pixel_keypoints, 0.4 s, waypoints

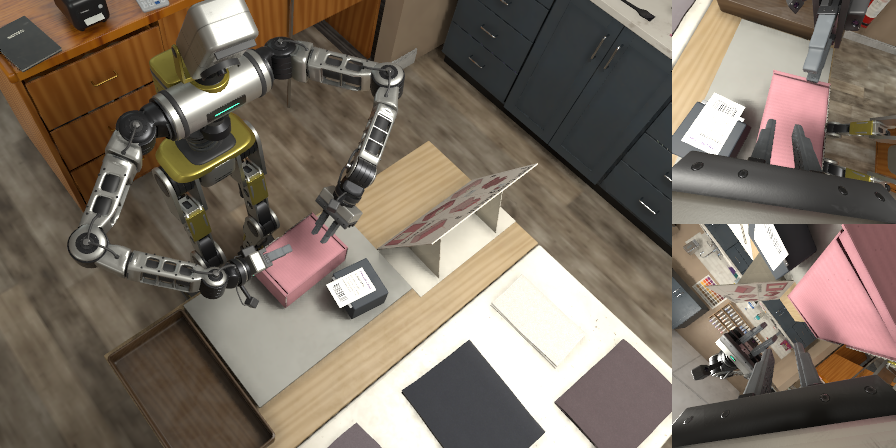R -135 70 1516, 74 -33 58, -50 30 81, 29. L -40 27 1543, -49 73 48, -68 -66 31, 24. Base. Camera 1546, 9 -50 -86

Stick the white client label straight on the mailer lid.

R441609484482588497473603491 L506463500478506500490522500
